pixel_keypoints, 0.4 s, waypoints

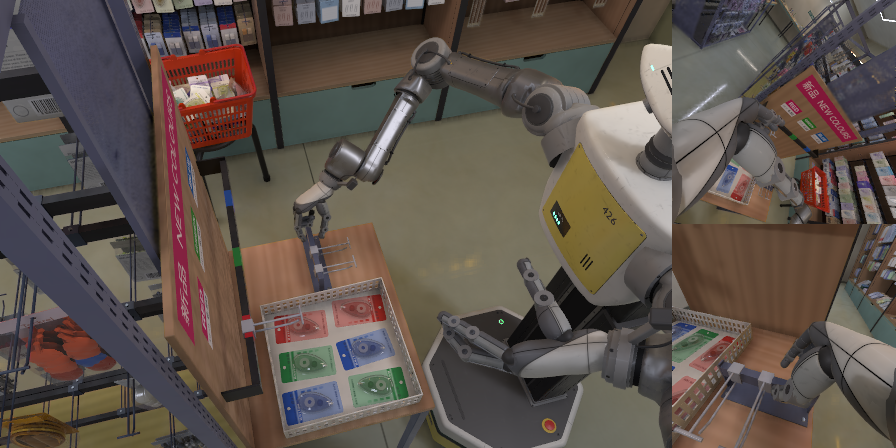R -64 31 1368, 7 89 44, -98 15 -15, 18, tips 15 27 134, 16 75 136, 7 47 80, -11 44 71. L 193 89 642, -44 -62 65, 79 -61 -4, 104, tips 9 10 133, 25 -112 135, 6 -113 135, -11 -113 131. Camera 1252, 0 -57 -82

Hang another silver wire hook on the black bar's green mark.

R474475514483533513472535514t500500500i500500500m500500500r500500500 L717715500
